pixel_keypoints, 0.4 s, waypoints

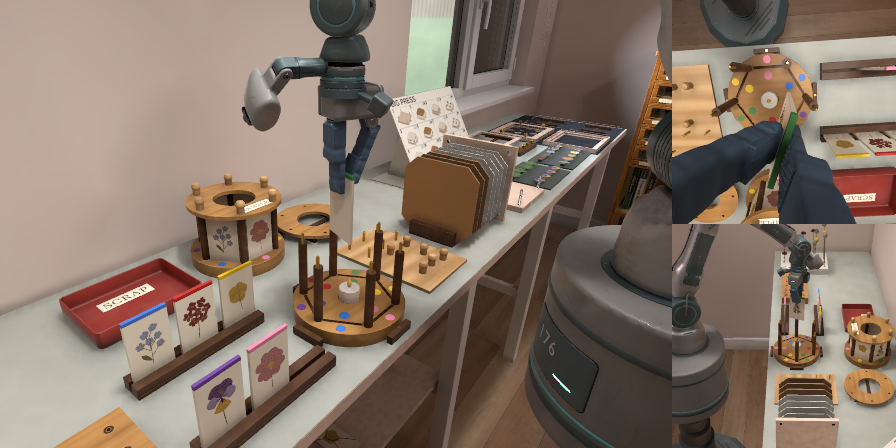R 7 -63 688, -1 91 42, -87 20 -45, 4. Base. Camera 496, 2 -90 -43

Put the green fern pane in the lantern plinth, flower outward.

R519305586519413583514417578 B500500500
